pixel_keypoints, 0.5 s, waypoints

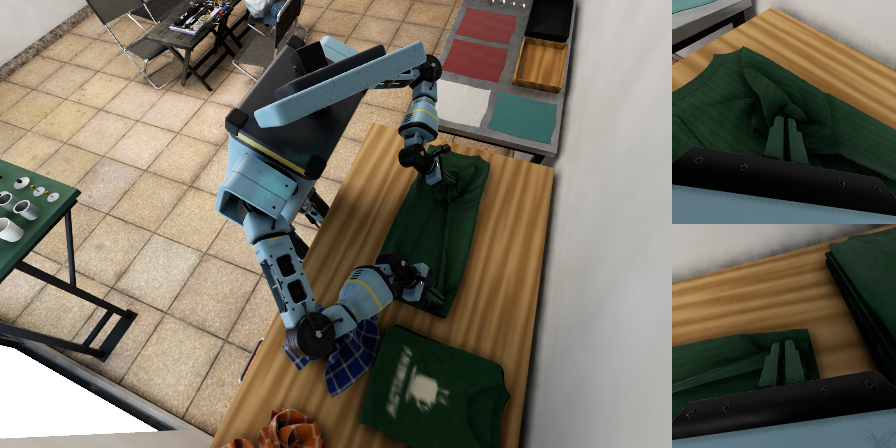R 311 229 1027, 74 56 38, -37 81 -46, 6. L 423 -159 1238, 80 33 50, -4 86 -51, 4. Base. Camera 1852, -5 -51 -86

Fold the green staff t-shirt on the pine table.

R575581500602601504598620496 L592414500614441496612427505
